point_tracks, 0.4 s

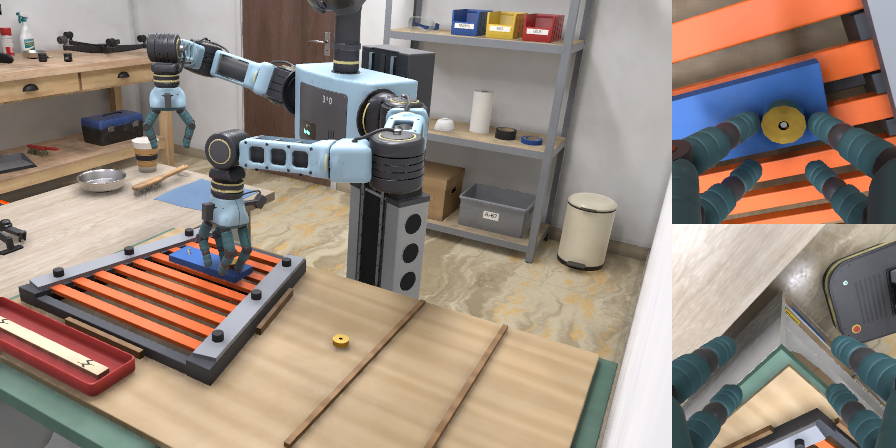R -406 -204 1485, -4 93 38, 96 -6 26, 60, tips 19 -38 131, 19 38 131, -19 37 131, -19 -38 131. L -216 73 1159, -11 95 31, 70 29 -65, 30, tips 19 23 131, 19 -23 131, -19 -23 131, -19 23 131. Base. Camera 587, 4 -92 -38
0: (166.3, 90.7, 1.440)
1: (152.4, 140.4, 1.475)
2: (186.1, 139.5, 1.495)
3: (0.019, -0.038, 0.131)
4: (0.019, 0.038, 0.131)
5: (-0.019, 0.037, 0.131)
6: (-0.019, -0.038, 0.131)
10: (225.6, 201.2, 1.122)
11: (230.0, 265.6, 1.143)
12: (215.0, 256.9, 1.175)
13: (0.019, 0.023, 0.131)
14: (0.019, -0.023, 0.131)
15: (-0.019, -0.023, 0.131)
16: (-0.019, 0.023, 0.131)
base: (0.000, 0.000, 0.000)

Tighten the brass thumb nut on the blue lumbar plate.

0: (166.3, 90.6, 1.440)
1: (152.5, 140.4, 1.475)
2: (186.1, 139.5, 1.496)
4: (0.019, 0.038, 0.132)
5: (-0.019, 0.038, 0.131)
10: (225.2, 201.1, 1.122)
11: (224.7, 263.2, 1.151)
12: (218.6, 258.2, 1.170)
13: (0.019, -0.010, 0.114)
14: (0.019, 0.023, 0.101)
15: (-0.019, 0.022, 0.104)
16: (-0.019, -0.022, 0.104)
